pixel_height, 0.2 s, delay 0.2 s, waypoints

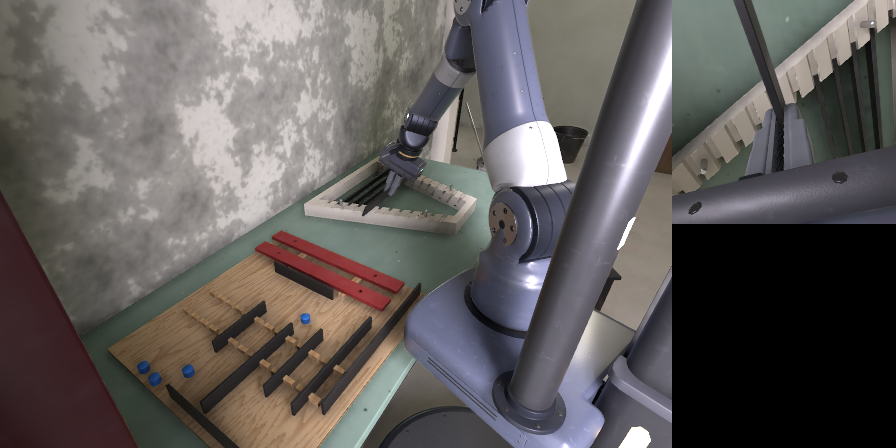R 138 492 972, -26 94 21, -76 -34 55, 5. Base. Camera 615, -1 53 85, 100 3 0

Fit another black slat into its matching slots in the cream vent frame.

R398181124502500503495 B500501500
